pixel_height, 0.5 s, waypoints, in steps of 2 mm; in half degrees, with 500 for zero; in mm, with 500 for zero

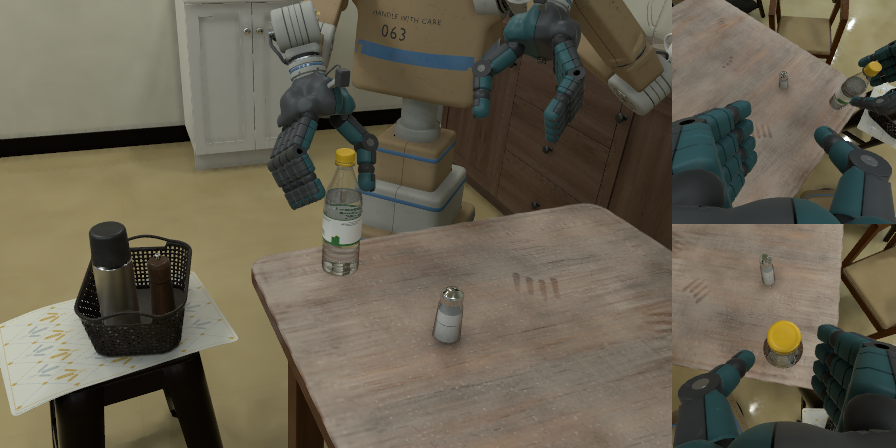R 16 458 949, 27 83 -49, -87 -1 -50, 88, tips 0 -57 180, 43 57 183, 14 57 183, -14 57 183, -43 57 183. L 305 335 982, -30 76 -58, -89 0 46, 89, tips 0 59 180, 43 -56 184, 14 -56 184, -14 -56 184, -43 -56 184. Camera 1369, 2 49 87, 100 -4 0

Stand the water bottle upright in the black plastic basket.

R338205439499501500504t500496500i500501500m500501500r500501500l500501500 L518110517500500500501t500501500i500500500m500500500r500499500l500500500
